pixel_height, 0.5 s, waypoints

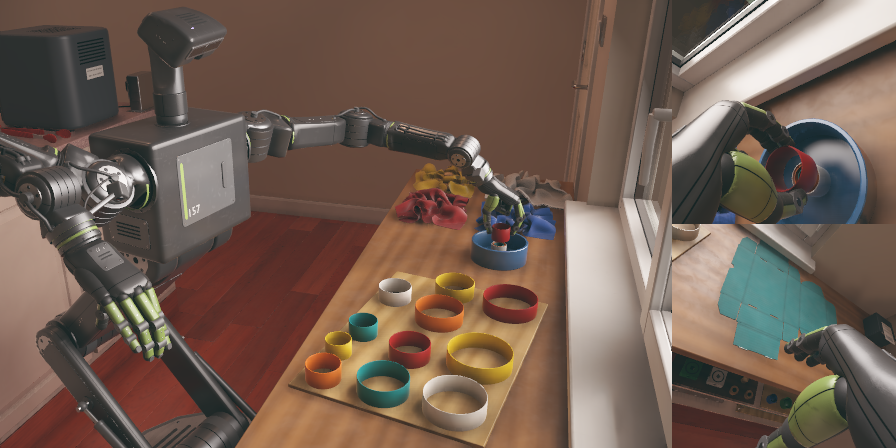R -290 492 797, 0 100 0, 87 0 -50, 96, tips 15 -12 123, 21 106 124, 4 106 125, -13 107 122, -28 104 102. L 409 645 1524, -1 100 0, -100 -1 1, 39, tips 15 -20 124, 24 -73 125, 6 -74 125, -10 -42 56, -22 -42 51. Base. Camera 728, 0 38 92, 100 1 0

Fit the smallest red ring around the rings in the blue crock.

R130332236 L499234065500500500486t501490498i499505499m500505499r499500501l501501501 B500500500
